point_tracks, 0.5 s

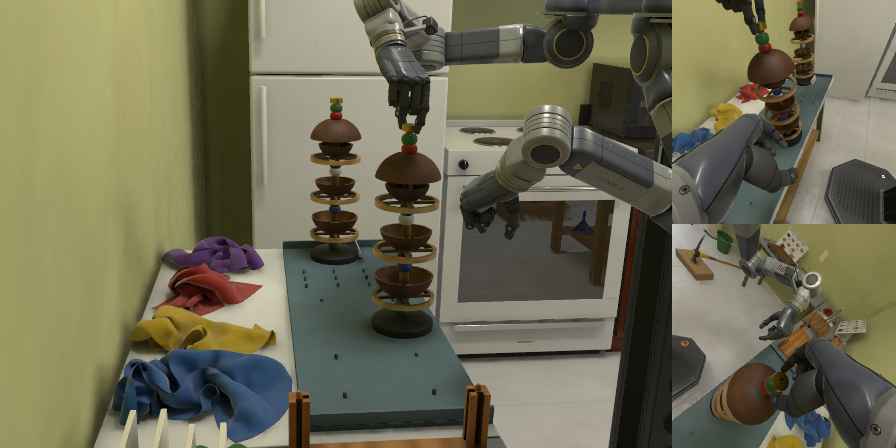R 133 -180 1317, -2 96 28, 42 26 -87, 20, tips 15 22 124, 15 72 126, 6 44 74, -9 40 66, -21 39 60. L 265 8 1218, 25 78 58, 79 19 -59, 19, tips 15 -23 125, 16 -71 125, 6 -43 74, -10 -40 66, -22 -39 60. Base. Camera 601, 1 -96 -28
0: (412.1, 54.5, 1.283)
1: (403.5, 121.3, 1.334)
2: (414.8, 124.5, 1.299)
3: (0.015, 0.022, 0.124)
4: (0.015, 0.072, 0.126)
5: (0.006, 0.044, 0.074)
6: (-0.009, 0.040, 0.066)
7: (-0.021, 0.039, 0.060)
10: (484.8, 168.9, 1.149)
11: (505.0, 230.3, 1.206)
12: (483.4, 225.8, 1.230)
13: (0.015, -0.023, 0.125)
14: (0.016, -0.071, 0.125)
15: (0.006, -0.043, 0.074)
16: (-0.010, -0.040, 0.066)
17: (-0.022, -0.039, 0.060)
base: (0.000, 0.000, 0.000)

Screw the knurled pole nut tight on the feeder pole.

0: (412.0, 55.1, 1.284)
1: (406.4, 122.6, 1.326)
2: (411.8, 124.2, 1.308)
3: (0.015, 0.029, 0.124)
4: (0.015, 0.062, 0.124)
10: (484.9, 168.9, 1.148)
11: (505.1, 230.4, 1.206)
12: (483.5, 225.9, 1.229)
14: (0.015, -0.071, 0.125)
17: (-0.021, -0.039, 0.060)
